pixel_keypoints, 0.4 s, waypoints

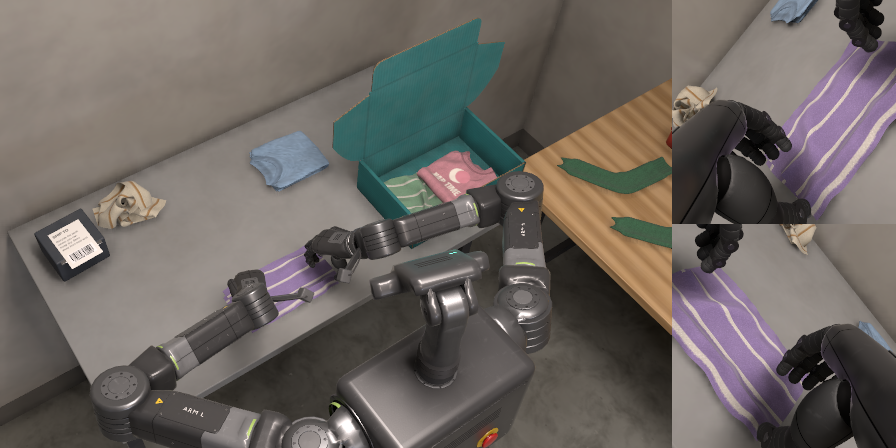R -23 99 1782, -9 57 82, -83 -49 25, 48, tips 15 15 124, 21 78 125, 4 79 125, -13 79 122, -28 81 109. L -169 172 1721, -5 54 84, 22 83 -52, 48, tips 15 -15 124, 21 -78 125, 4 -79 125, -12 -79 121, -28 -81 109. Base. Camera 1560, 3 -60 -80

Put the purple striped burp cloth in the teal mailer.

R492521497505572500472564492t500499500i500501500m500500500r500500500l500500500 L408542518408608514416565517t500501500i500499499r500501500l500500500 B500500500
